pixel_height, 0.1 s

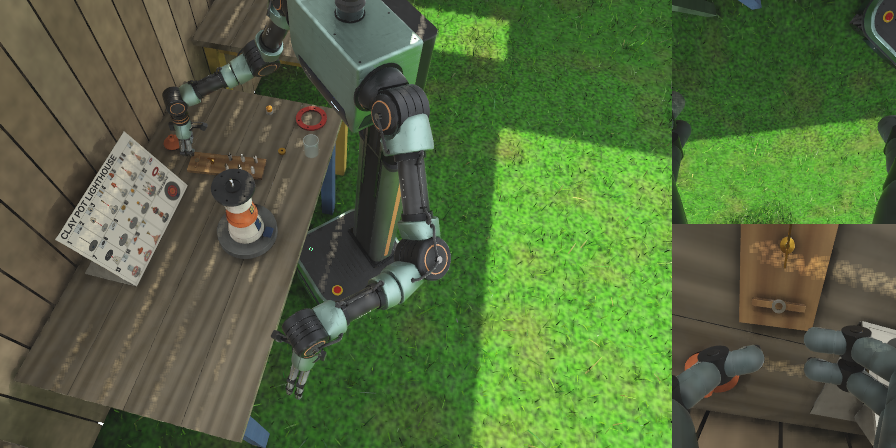R -531 1342 1095, -5 100 -1, 8 0 -100, 26, tips 0 -22 129, 12 21 130, -12 21 130. L -58 1105 263, -1 100 1, 42 0 91, 126, tips 0 79 143, 12 -78 144, -12 -78 144. Base. Camera 1444, 0 87 50, 100 0 0

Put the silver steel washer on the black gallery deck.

R192151077501513496501t500500501i500499500m500500500 L308360339t500501500i500500501m500500501 B500500500
